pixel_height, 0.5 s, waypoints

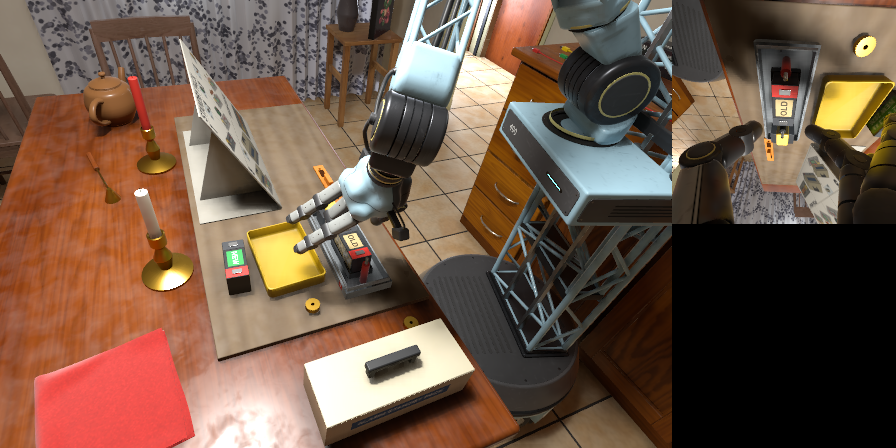R 78 511 557, -12 93 35, -94 1 -35, 57, tips 0 -41 176, 30 125 157, 0 39 178, -30 122 159. Camera 648, 5 68 73, 100 -7 0

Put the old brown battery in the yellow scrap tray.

R354233093501501499501t500500500i500500500m500499500r500504497
